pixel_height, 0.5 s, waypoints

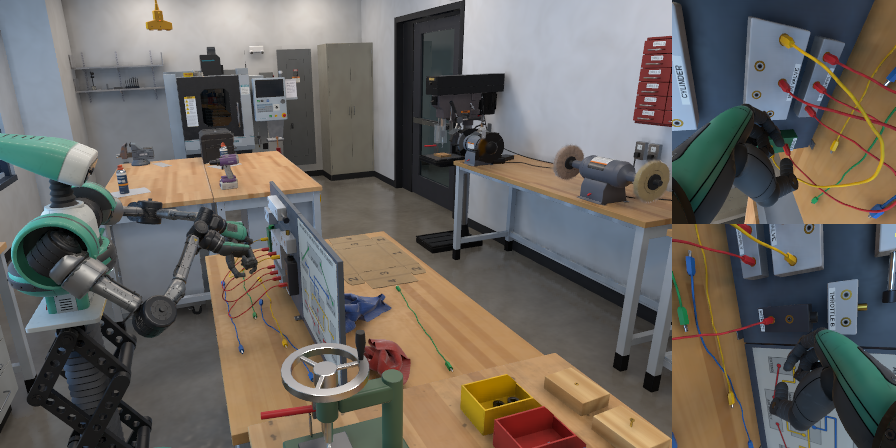R -313 651 1473, 46 79 -41, 68 -1 74, 7, tips 17 31 107, 18 63 108, 7 44 74, -10 40 66, -22 39 60. L -399 652 1759, -8 78 62, -99 1 -15, 7, tips 17 -31 107, 18 -63 108, 6 -43 74, -10 -40 66, -21 -39 59. Base. Camera 854, -1 31 95, 100 4 0

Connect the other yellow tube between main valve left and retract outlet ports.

R248275203500500500501t500500500i500500500m500500500r500500500l500500500 L239246202500500500500t500500500i500500500m500499500r500500500l500500500 B500445499
